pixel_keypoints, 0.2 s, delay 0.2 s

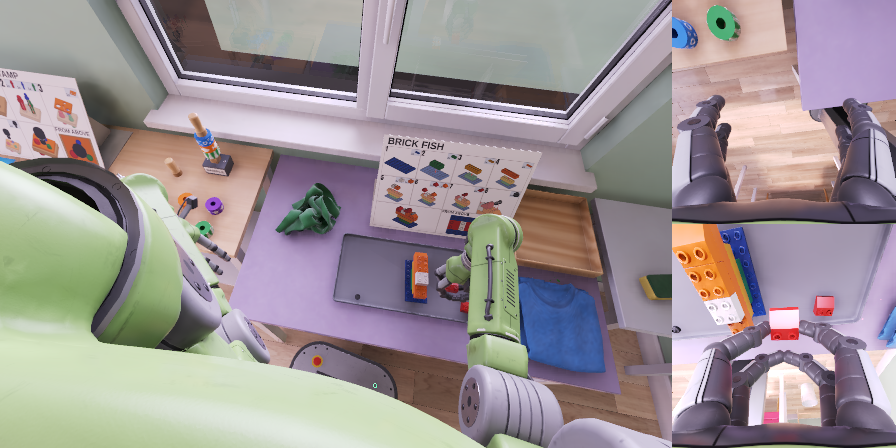R 299 173 789, -3 60 80, 97 21 -13, 25, tips 18 -20 146, 18 22 146, -18 5 141, -18 -6 141. L -344 74 750, 0 47 88, 94 31 -16, 126, tips 18 74 147, 18 -74 147, -18 -74 147, -18 74 147. Base. Camera 896, 0 -46 -89

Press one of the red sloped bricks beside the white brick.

R601570498582602495594605500t500521491i500469487m500488493r500512494 L337511500386558500335529500 B500500500
